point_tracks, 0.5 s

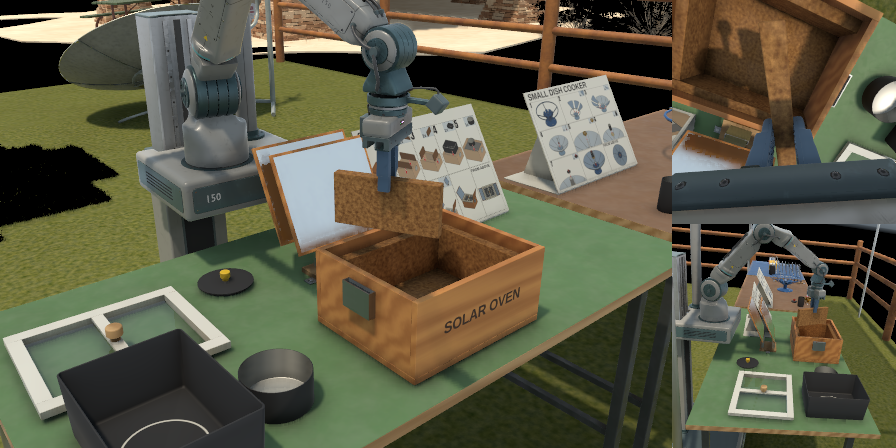R 87 -72 1126, 2 92 40, -42 37 -83, 19. Base. Camera 656, -2 -92 -39
0: (387.3, 111.8, 1.079)
1: (390.3, 177.5, 1.143)
2: (382.0, 184.6, 1.110)
base: (0.000, 0.000, 0.000)

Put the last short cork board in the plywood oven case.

0: (382.8, 115.4, 1.066)
1: (384.5, 183.7, 1.120)
2: (379.6, 187.3, 1.104)
